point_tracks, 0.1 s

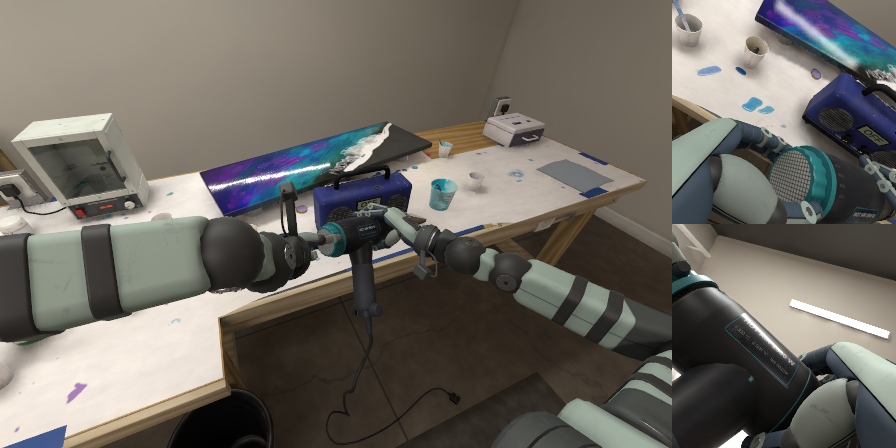R 63 17 605, -76 28 58, -30 -95 7, 59, tips 12 5 104, 19 82 106, 3 72 105, -12 68 104. L -17 30 513, 74 -11 66, 64 -18 -74, 49, tips 13 -12 104, 19 -74 107, 5 -73 105, -9 -36 47. Base. Head -24 40. Camera 1467, 0 -76 -65
0: (415.9, 214.2, 0.535)
1: (370.0, 248.4, 0.603)
2: (358.7, 213.5, 0.608)
3: (0.012, 0.005, 0.104)
4: (0.019, 0.082, 0.106)
5: (0.003, 0.072, 0.105)
6: (-0.012, 0.068, 0.104)
10: (266.6, 251.0, 0.433)
11: (337.8, 236.5, 0.487)
12: (314.5, 241.8, 0.539)
13: (0.013, -0.012, 0.104)
14: (0.019, -0.074, 0.107)
15: (0.005, -0.073, 0.105)
16: (-0.009, -0.036, 0.047)
base: (0.000, 0.000, 0.000)
head: (-0.427, 0.706)

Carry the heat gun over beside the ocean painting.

0: (415.6, 213.7, 0.534)
1: (368.7, 245.1, 0.601)
2: (359.3, 216.9, 0.606)
3: (0.018, 0.056, 0.086)
4: (0.016, 0.058, 0.108)
5: (0.004, 0.059, 0.102)
6: (-0.011, 0.060, 0.103)
10: (267.0, 250.3, 0.434)
11: (335.5, 236.2, 0.493)
12: (317.4, 240.4, 0.533)
13: (0.014, -0.037, 0.098)
14: (0.019, -0.069, 0.108)
15: (0.005, -0.053, 0.100)
16: (-0.009, -0.037, 0.047)
head: (-0.425, 0.706)
